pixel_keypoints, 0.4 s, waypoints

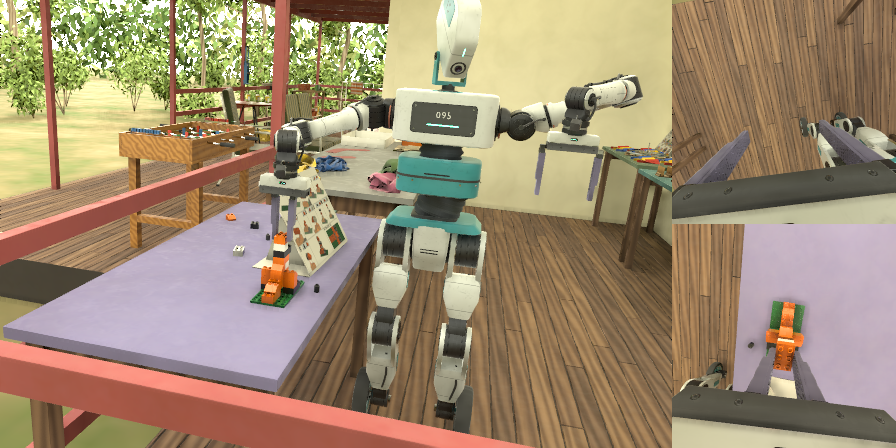R -147 32 1565, -8 96 27, -97 -13 20, 30. L 634 -86 1592, -7 96 26, -97 -13 21, 128. Base. Camera 618, 7 -96 -26

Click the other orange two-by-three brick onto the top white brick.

R448453500458519499434514501 L732389500
